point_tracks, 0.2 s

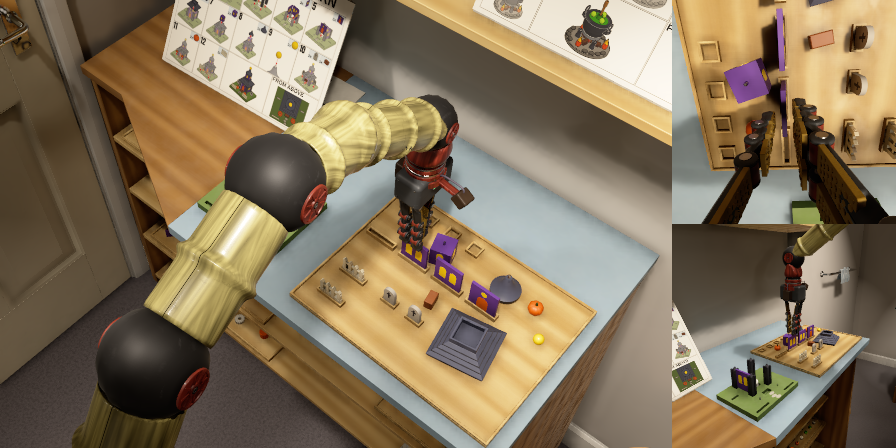R 141 14 1502, 1 59 80, -66 60 -44, 18. Base. Camera 1305, 0 -61 -80
0: (421.1, 187.9, 1.405)
1: (422.8, 224.5, 1.510)
2: (409.2, 237.8, 1.493)
base: (0.000, 0.000, 0.000)

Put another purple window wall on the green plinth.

0: (420.7, 189.8, 1.411)
1: (422.5, 226.9, 1.515)
2: (409.0, 240.0, 1.498)
